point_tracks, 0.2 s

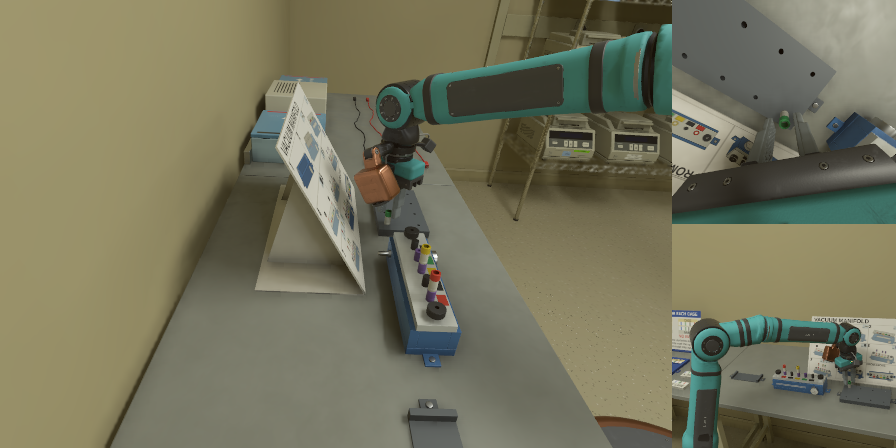R 114 -32 866, -6 85 52, 72 39 -57, 27. Base. Camera 468, 6 -85 -52
0: (395.6, 155.9, 0.804)
1: (379.5, 204.2, 0.879)
2: (396.7, 212.3, 0.853)
base: (0.000, 0.000, 0.000)

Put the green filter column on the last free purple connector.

0: (395.5, 159.3, 0.807)
1: (379.4, 207.1, 0.882)
2: (396.6, 215.3, 0.856)
